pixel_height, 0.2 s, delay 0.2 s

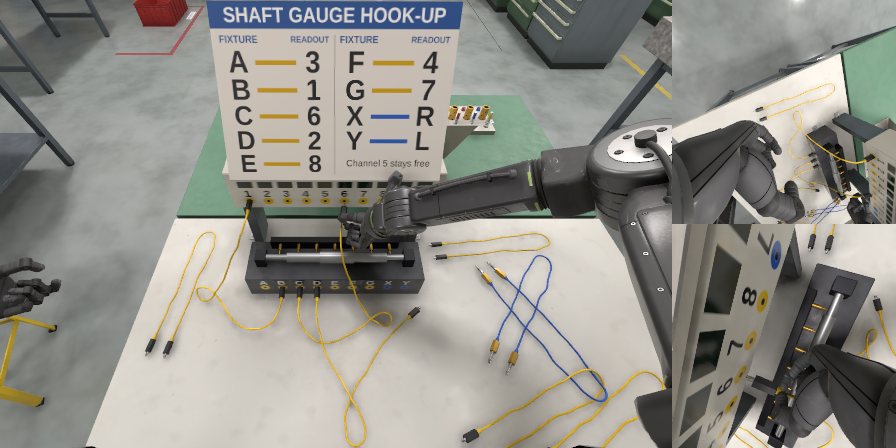R 10 553 425, -84 33 44, 37 93 2, 0, tips 14 30 91, 16 43 92, 6 38 52, -8 36 47, -19 35 42. L -441 440 235, 92 16 36, 17 -98 -1, 23, tips 13 -15 90, 14 -64 91, 5 -36 63, -8 -34 56, -18 -33 50. Base. Head 0 53. Camera 754, 0 80 61, 100 0 0

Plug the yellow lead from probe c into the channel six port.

R339217201t501507497i501494496r500500500l500500500 L053273314500500500499t501500500i500500500m500500500r500500499l500500500 B500500500
